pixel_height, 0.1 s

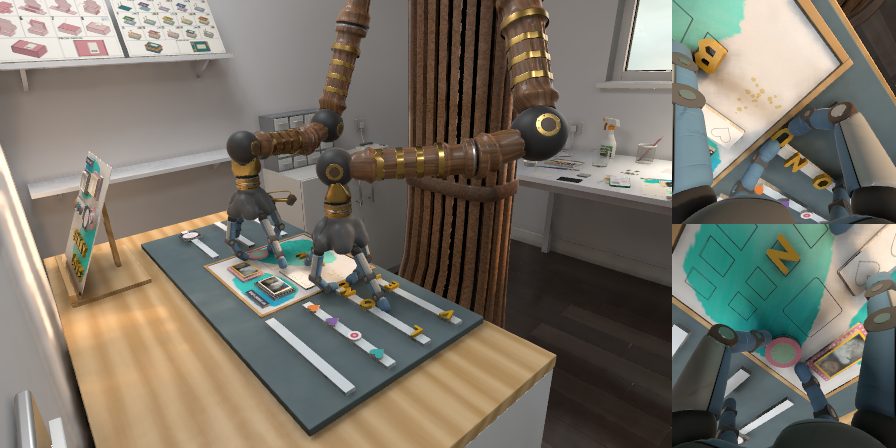R -241 470 1044, 0 100 0, -79 0 -61, 56, tips 0 -38 179, 134 0 167, 0 37 179, -134 0 167. L -13 490 859, 0 100 0, 80 0 60, 24, tips 0 22 162, 142 0 161, 0 -22 162, -142 1 161. Base. Camera 505, -2 36 93, 100 6 0

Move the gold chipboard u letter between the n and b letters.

R257249035500500500504t500499500i503500498m500501500r498500499 L342286015500500500497t500499500i499500501m500501499r501500500 B500500500
